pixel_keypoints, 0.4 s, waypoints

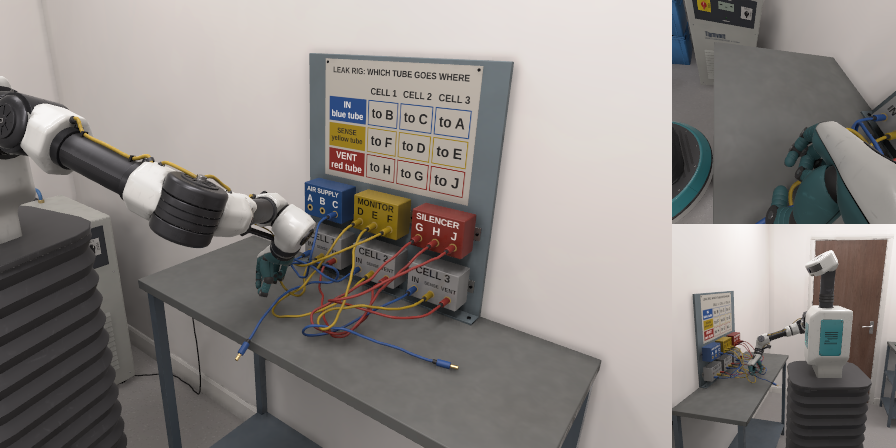R -179 162 1168, -26 95 18, -27 -25 93, 13, tips 17 28 106, 17 67 108, 6 44 74, -10 40 66, -22 39 59. Base. Camera 636, 1 -93 -36

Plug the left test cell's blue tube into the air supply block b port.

R425556449420635453413629444t499500501i500500500m500499500r500500500l500500500 B500500500
